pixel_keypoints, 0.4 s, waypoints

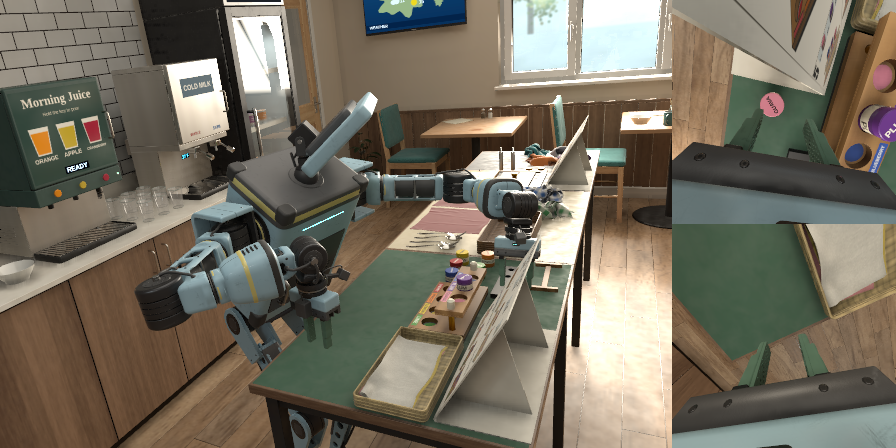R -37 261 1201, 11 94 33, 74 14 -65, 41. L 479 156 1410, -1 99 13, -88 -7 47, 56. Base. Camera 769, -12 -94 -33

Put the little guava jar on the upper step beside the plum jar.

R476599500 L688549506670612501699618501 B500500500
